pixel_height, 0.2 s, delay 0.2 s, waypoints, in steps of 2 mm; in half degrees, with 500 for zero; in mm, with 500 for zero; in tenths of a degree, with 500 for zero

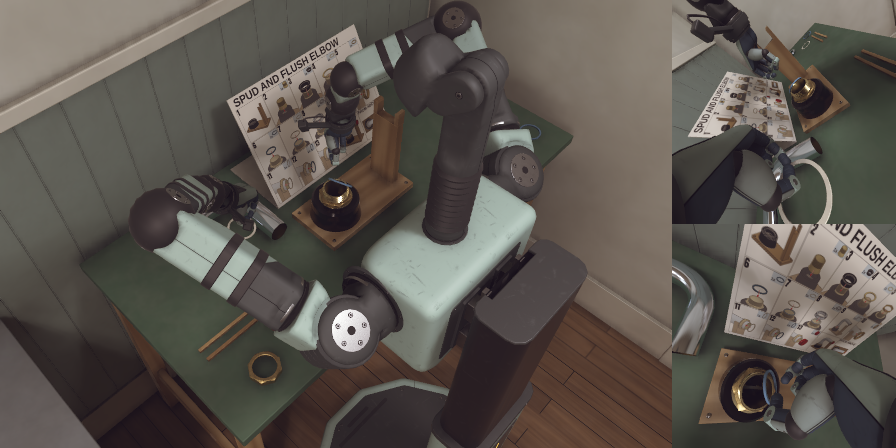R -7 1056 1007, 3 90 -44, -12 44 89, 8, tips 14 25 90, 15 54 92, 5 37 62, -8 33 55. L -191 1065 853, 0 100 0, -42 0 -91, 0, tips 15 -32 91, 16 -43 92, 6 -38 53, -8 -36 47. Base. Camera 2013, 0 79 62, 100 0 0

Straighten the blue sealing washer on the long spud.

R338172464502558496501t500500501i500500500m500499500r500500500 L248217474500500500501t503483489i504516487m500500500r500500500 B500500500
